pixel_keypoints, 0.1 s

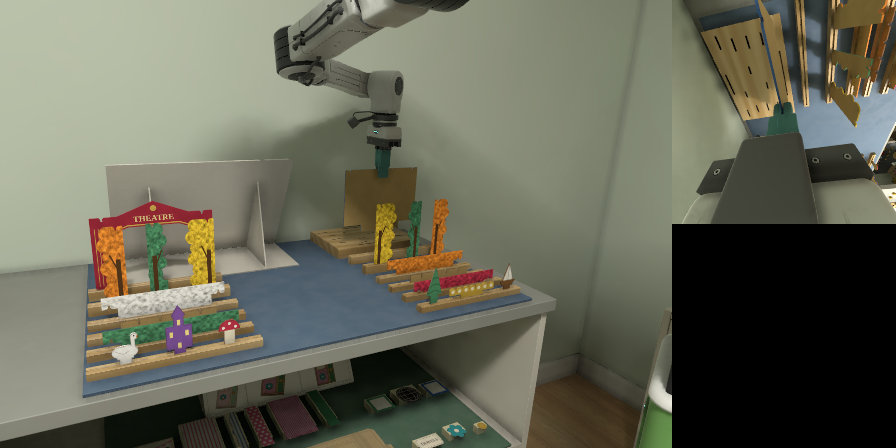R 122 -137 1276, -3 96 26, 45 25 -86, 1. Base. Camera 427, 3 -96 -26

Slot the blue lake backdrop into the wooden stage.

R547359502543426499546428505 B500500500
